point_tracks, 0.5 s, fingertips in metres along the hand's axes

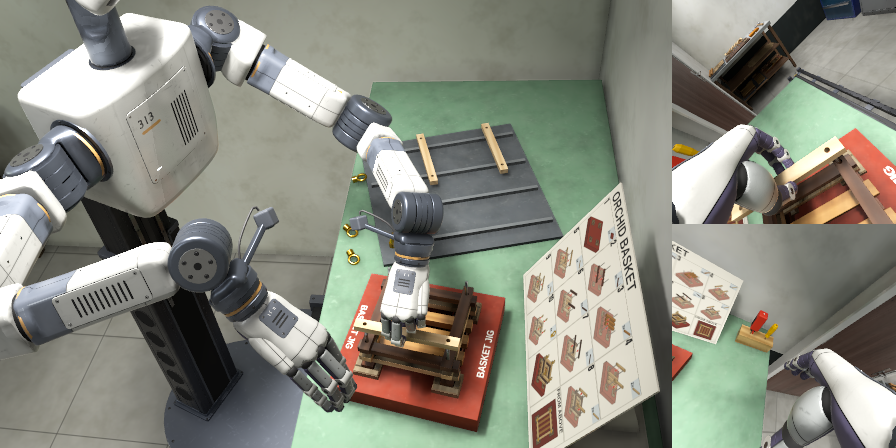R -35 191 913, 12 70 70, 86 28 -43, 96, tips 15 -12 123, 21 106 124, 4 106 125, -13 107 122, -28 104 102. L 113 188 1249, 13 70 70, 33 -70 64, 14, tips 15 -33 124, 23 -62 125, 6 -62 125, -10 -42 56, -22 -42 51. Base. Camera 1198, -12 -70 -70
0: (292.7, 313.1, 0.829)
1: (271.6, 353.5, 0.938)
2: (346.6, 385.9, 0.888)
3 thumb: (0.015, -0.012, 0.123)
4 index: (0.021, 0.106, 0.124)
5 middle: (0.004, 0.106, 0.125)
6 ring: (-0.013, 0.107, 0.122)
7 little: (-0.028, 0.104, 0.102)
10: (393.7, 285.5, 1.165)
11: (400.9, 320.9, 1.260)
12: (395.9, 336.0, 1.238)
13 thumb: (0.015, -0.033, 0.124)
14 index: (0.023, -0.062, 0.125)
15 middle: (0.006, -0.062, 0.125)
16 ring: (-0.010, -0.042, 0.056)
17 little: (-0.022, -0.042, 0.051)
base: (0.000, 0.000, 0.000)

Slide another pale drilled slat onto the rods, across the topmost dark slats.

0: (292.9, 313.2, 0.829)
1: (271.8, 353.5, 0.938)
2: (346.7, 386.0, 0.888)
10: (394.5, 287.2, 1.169)
11: (400.2, 325.7, 1.260)
12: (397.2, 334.5, 1.247)
13 thumb: (0.017, -0.053, 0.117)
14 index: (0.022, -0.051, 0.122)
15 middle: (0.006, -0.052, 0.121)
16 ring: (-0.011, -0.042, 0.056)
17 little: (-0.021, -0.042, 0.051)
